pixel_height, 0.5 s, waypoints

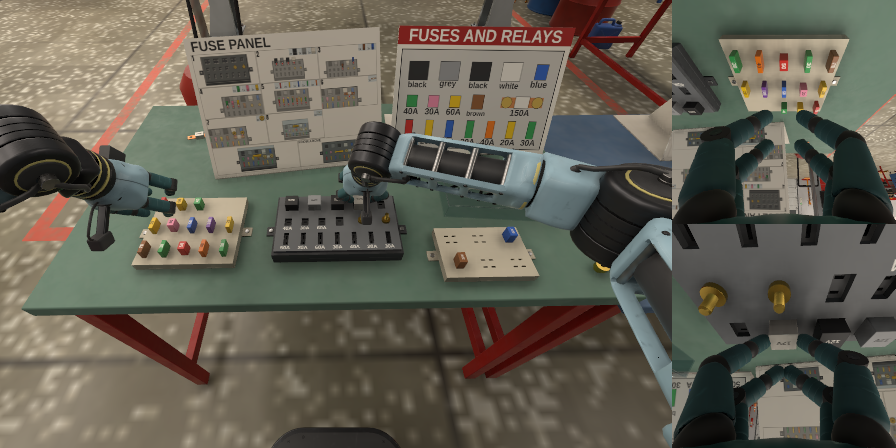R 53 474 467, -2 87 50, -100 -2 -1, 25, tips 19 -21 130, 19 20 131, -19 7 127, -19 -7 127. L -308 382 351, 0 87 50, -100 0 -1, 23, tips 19 20 131, 19 -19 131, -19 -19 131, -19 20 131. Base. Head 0 52. Camera 541, 0 78 62, 100 0 0

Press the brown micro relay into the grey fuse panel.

R359190068500500500507t500497500i500504500m500514503r500486503 L155201159500500500501t500500500i500500500m500500500r500500500 B500500500
